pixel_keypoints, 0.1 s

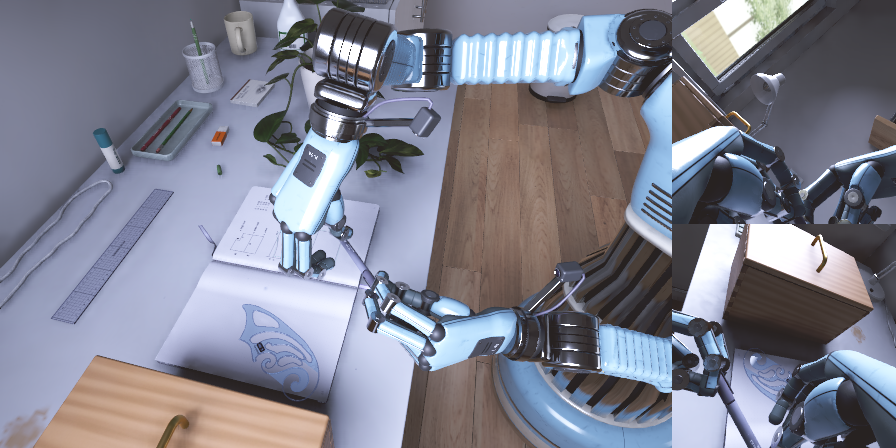R -3 27 581, 37 38 85, -64 77 -6, 28, tips 16 67 126, 25 111 127, 7 111 127, -9 63 72, -21 61 62. L 62 76 543, -65 -55 53, 73 -26 63, 0, tips 17 -91 122, 26 -92 127, 6 -92 126, -10 -65 57, -22 -62 51. Camera 1317, -4 -69 -73

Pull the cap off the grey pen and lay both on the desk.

R457468512511509505489544509t500500500i500499500m500500500r500500500l501499501 L626693500555586503542596497t501489494i497509496m500509497r500500500l501500500
